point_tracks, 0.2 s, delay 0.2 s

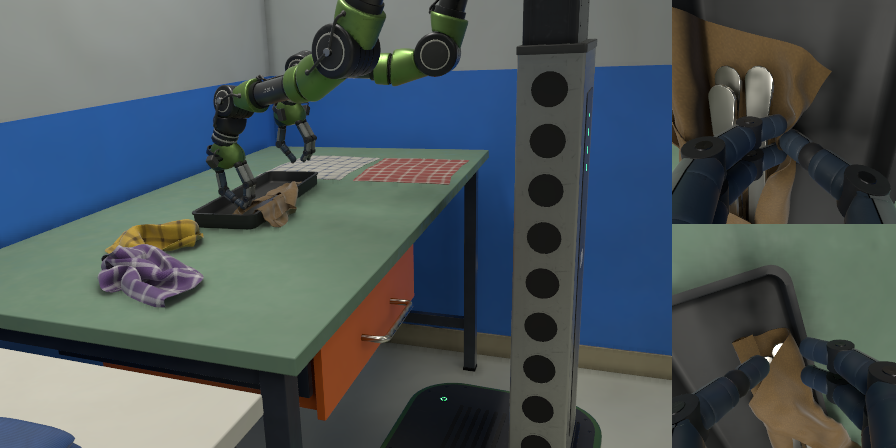R -99 -180 1738, 21 96 20, 85 -8 -52, 22, tips 0 -19 145, 12 20 146, -12 19 146. L -221 -52 1541, 31 94 17, -88 21 42, 0, tips 0 6 146, 12 -7 147, -12 -4 147. Base. Camera 1204, -5 -96 -28
0: (287.8, 110.7, 1.714)
1: (291.3, 156.4, 1.749)
2: (304.3, 154.4, 1.727)
3: (0.000, -0.019, 0.145)
4: (0.012, 0.020, 0.146)
5: (-0.012, 0.019, 0.146)
10: (224.3, 152.7, 1.521)
11: (237.9, 202.2, 1.545)
12: (244.8, 200.2, 1.537)
13: (0.000, 0.006, 0.146)
14: (0.012, -0.007, 0.147)
15: (-0.012, -0.004, 0.147)
base: (0.000, 0.000, 0.000)

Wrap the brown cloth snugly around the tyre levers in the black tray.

0: (279.3, 115.2, 1.721)
1: (281.1, 160.3, 1.758)
2: (292.1, 159.5, 1.742)
3: (0.000, -0.016, 0.144)
4: (0.012, 0.017, 0.146)
5: (-0.012, 0.016, 0.146)
10: (224.4, 152.7, 1.521)
11: (237.9, 202.1, 1.545)
12: (244.8, 200.2, 1.537)
13: (0.000, -0.011, 0.137)
14: (0.012, 0.008, 0.141)
15: (-0.012, 0.007, 0.141)
